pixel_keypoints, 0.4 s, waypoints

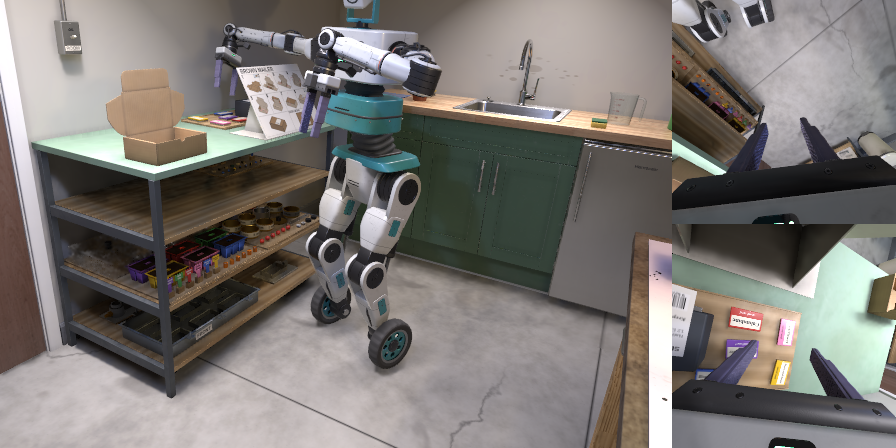R -489 -594 2262, -11 99 -5, -42 -9 -90, 98. L -79 -273 1511, -26 94 24, 52 34 -78, 60. Base. Camera 1307, 5 -93 -37

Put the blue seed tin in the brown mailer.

R391260531396299551377300558 L483300500 B500500500
